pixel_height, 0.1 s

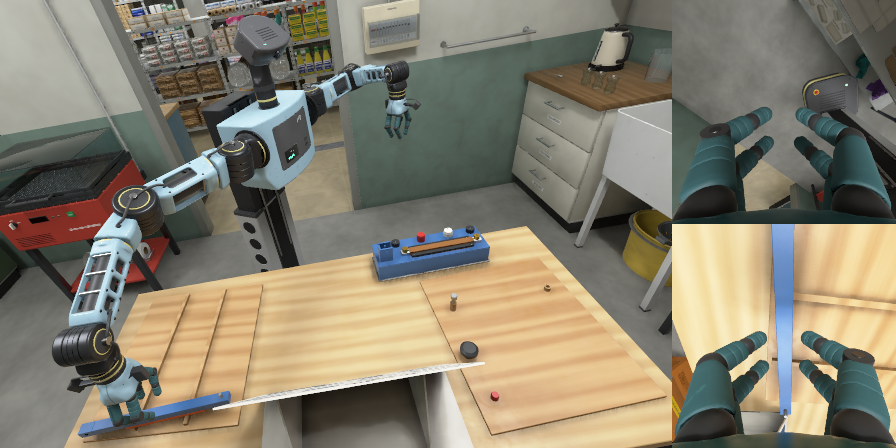R -513 682 350, 0 100 0, -15 0 99, 35, tips 19 -25 131, 19 26 131, -19 25 131, -19 -25 131. L 167 537 1259, 0 100 0, -63 0 -77, 24, tips 18 20 131, 19 -20 131, -19 -19 131, -19 20 131. Base. Camera 770, -9 60 80, 99 14 0

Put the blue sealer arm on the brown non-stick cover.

R144404087500500500499t500500500i500500500m500500500r500499500 L397132233500500500499i500500500m500500500r500499500 B500500500
